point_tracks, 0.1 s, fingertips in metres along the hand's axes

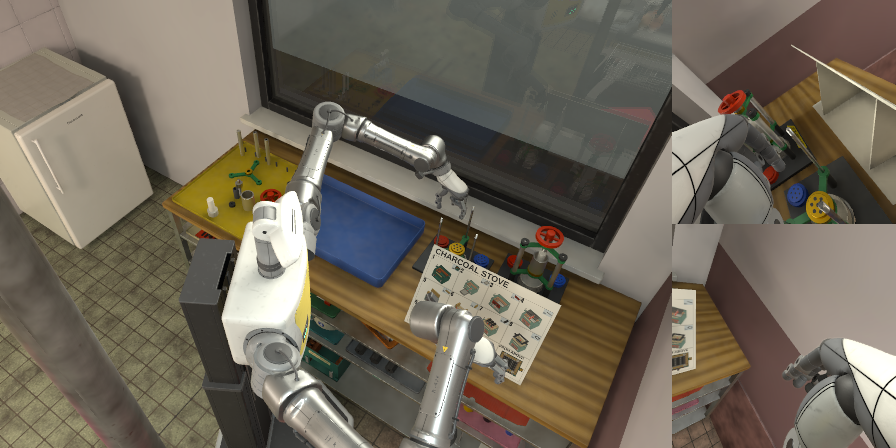R 305 328 1257, 1 68 74, 100 6 -6, 104, tips 9 -10 133, 25 112 135, 6 113 135, -11 113 131. L 388 -45 1864, -1 70 71, -84 -39 37, 44, tips 12 -9 134, 17 -93 136, 6 -47 80, -11 -43 71. Base. Camera 2407, -1 -67 -74
0: (478.0, 338.9, 1.169)
1: (441.0, 364.1, 1.261)
2: (495.6, 368.3, 1.253)
3 thumb: (0.009, -0.010, 0.133)
4 index: (0.025, 0.112, 0.135)
5 middle: (0.006, 0.113, 0.135)
6 ring: (-0.011, 0.113, 0.131)
10: (454.9, 183.2, 1.778)
11: (440.5, 206.2, 1.876)
12: (457.8, 213.4, 1.852)
13 thumb: (0.012, -0.009, 0.134)
14 index: (0.017, -0.093, 0.136)
15 middle: (0.006, -0.047, 0.080)
16 ring: (-0.011, -0.043, 0.071)
base: (0.000, 0.000, 0.000)

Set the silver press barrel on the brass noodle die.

0: (477.9, 339.1, 1.169)
1: (440.9, 364.2, 1.261)
2: (495.5, 368.4, 1.253)
5 middle: (0.007, 0.113, 0.135)
10: (440.6, 177.8, 1.776)
11: (427.0, 200.6, 1.875)
12: (444.4, 207.7, 1.852)
base: (0.000, 0.000, -0.001)
